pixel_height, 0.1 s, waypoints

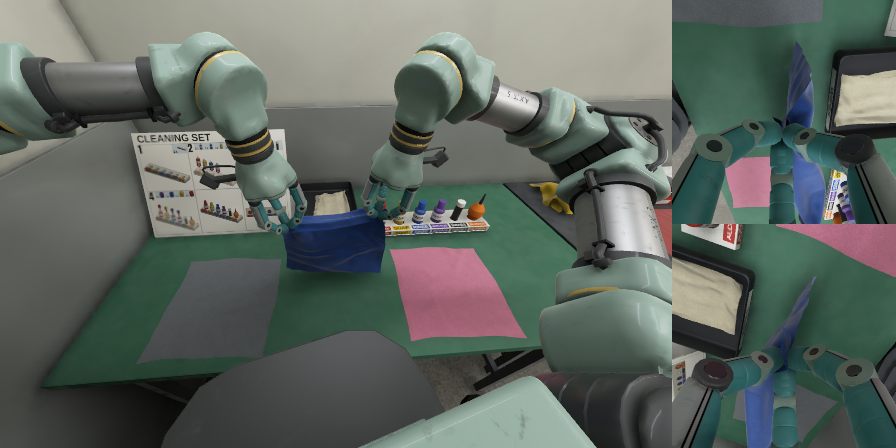R 88 295 354, -15 98 10, -15 8 -99, 2, tips 0 -9 147, 8 5 146, -8 5 147. L -96 294 318, 14 99 8, -52 0 85, 2, tips 0 8 146, 9 -5 147, -7 -6 146. Base. Head -17 43. Camera 507, 0 68 73, 100 0 0

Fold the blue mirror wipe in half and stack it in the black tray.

R378199230505493502498t500504498i495497498m504497498 L285213231501493497498t500496498i494502497m503504498 B500501500 E500500
